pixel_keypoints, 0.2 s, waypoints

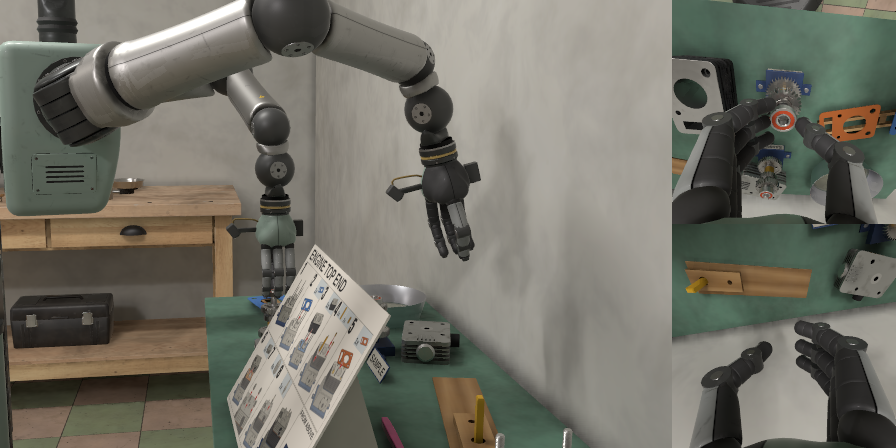R 204 38 1251, 25 94 23, -11 -21 97, 25, tips 0 -23 145, 23 21 147, 0 20 147, -23 21 147. L -118 123 1496, 0 99 17, -19 -17 97, 27, tips 0 22 146, 23 -18 146, 0 -23 147, -23 -18 146. Base. Camera 512, 1 -99 -17

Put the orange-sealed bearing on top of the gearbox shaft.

R606430501625538499617527502t500500500i500500500m500500500r500499500 L439507501439593496441598506t500497499i500500500m500506498r500500500 B500500500
